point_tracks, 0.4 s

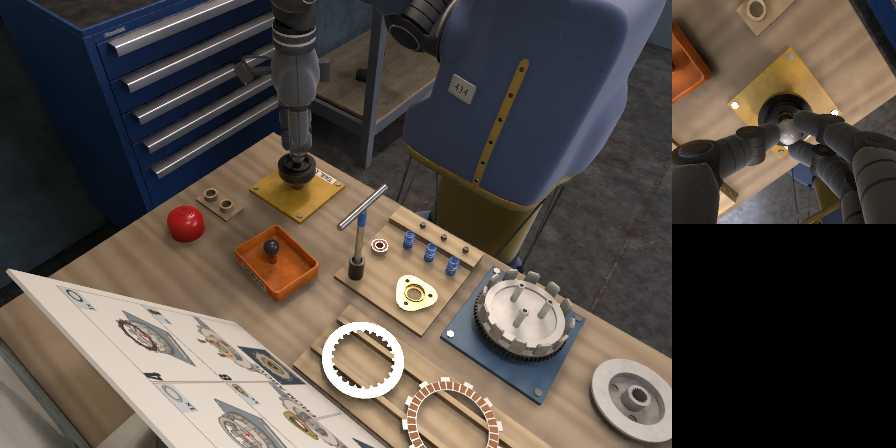R -64 -130 783, -4 67 75, -12 -74 66, 9, tips 0 -15 176, 15 18 178, -15 15 177. Base. Camera 598, 4 -67 -74
0: (294.7, 80.6, 0.694)
1: (297.0, 150.4, 0.774)
2: (295.8, 139.5, 0.792)
3: (0.000, -0.015, 0.176)
4: (0.015, 0.018, 0.178)
5: (-0.015, 0.015, 0.177)
base: (0.000, 0.000, 0.000)

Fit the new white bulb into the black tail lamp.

0: (294.0, 86.7, 0.699)
1: (296.3, 153.8, 0.782)
2: (295.5, 146.2, 0.795)
3: (0.000, 0.004, 0.167)
4: (0.015, 0.001, 0.171)
5: (-0.015, 0.003, 0.172)
